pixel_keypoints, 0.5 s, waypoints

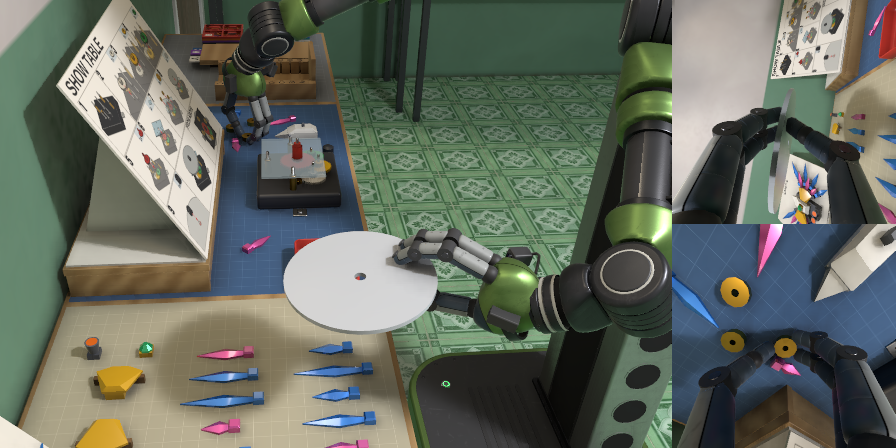R -179 -183 1361, -2 83 55, 82 33 -47, 19, tips 0 -18 145, 12 17 147, -12 17 146. L 80 39 751, -91 -36 20, -18 78 60, 0, tips 0 9 144, 12 -7 146, -12 -6 146. Base. Camera 625, 2 -83 -56

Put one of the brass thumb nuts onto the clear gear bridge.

R408279500408362497415365504t500522490i500483493m500485494 L674613499568560500573540500t500475486i500527484m500523487 B500500500
